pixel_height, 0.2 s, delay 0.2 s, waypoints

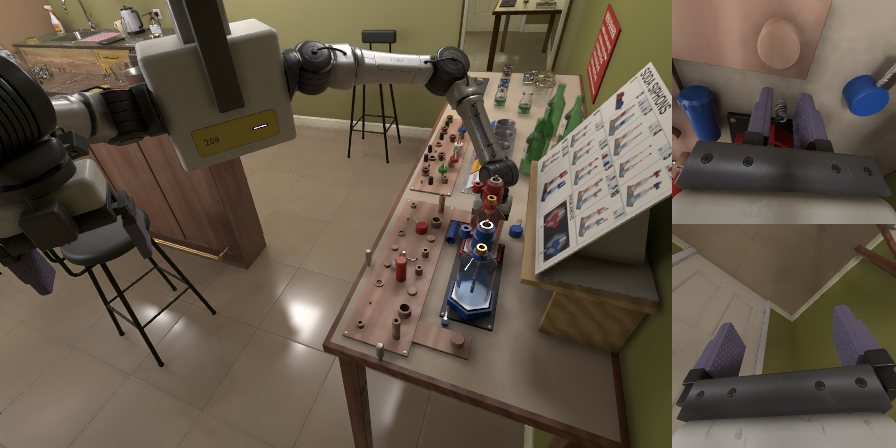R -301 266 287, 0 100 0, 90 0 44, 94. L 366 728 799, 0 100 0, 91 0 -41, 25. Base. Camera 751, -7 65 76, 99 10 0

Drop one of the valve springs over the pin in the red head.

R094257485 L486225024500500501485 B500500500
